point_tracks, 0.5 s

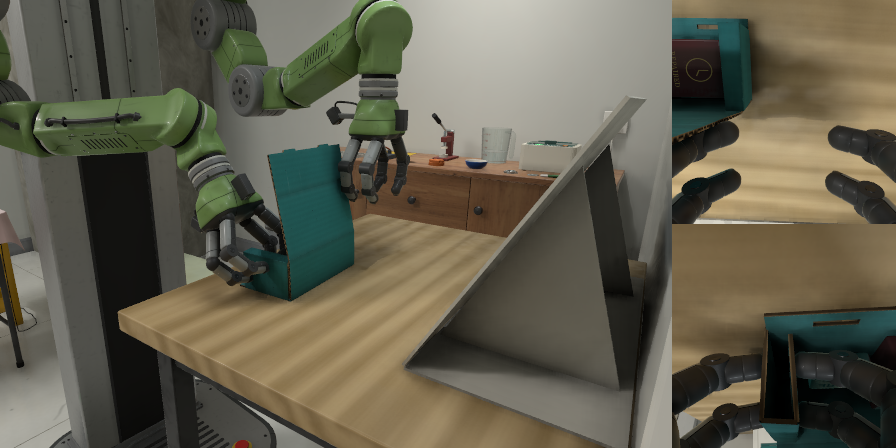R -96 72 617, 49 87 -9, 56 -24 79, 13, tips 19 -17 129, 18 13 129, -18 14 129, -18 -16 130. L 63 -48 721, -1 96 27, 55 -22 80, 58, tips 18 36 136, 18 -38 139, -18 -38 138, -18 38 138. Base. Camera 262, 1 -96 -27
0: (225.5, 200.1, 0.627)
1: (257.8, 278.6, 0.603)
2: (274.2, 270.6, 0.630)
3: (0.019, -0.017, 0.129)
4: (0.018, 0.013, 0.129)
5: (-0.018, 0.014, 0.129)
6: (-0.018, -0.016, 0.130)
10: (376.4, 117.4, 0.688)
11: (385.0, 189.4, 0.752)
12: (361.9, 197.5, 0.690)
13: (0.018, 0.036, 0.136)
14: (0.018, -0.038, 0.139)
15: (-0.018, -0.038, 0.138)
16: (-0.018, 0.038, 0.138)
base: (0.000, 0.000, 0.000)

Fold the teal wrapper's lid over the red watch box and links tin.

0: (214.7, 218.0, 0.646)
1: (254.8, 285.5, 0.602)
2: (273.2, 276.7, 0.633)
3: (0.019, -0.019, 0.129)
4: (0.018, 0.014, 0.129)
5: (-0.018, 0.015, 0.129)
6: (-0.018, -0.017, 0.130)
10: (364.1, 101.5, 0.623)
11: (376.3, 181.1, 0.692)
12: (345.9, 190.7, 0.620)
13: (0.018, 0.042, 0.145)
14: (0.018, -0.044, 0.146)
15: (-0.018, -0.043, 0.145)
16: (-0.018, 0.043, 0.146)
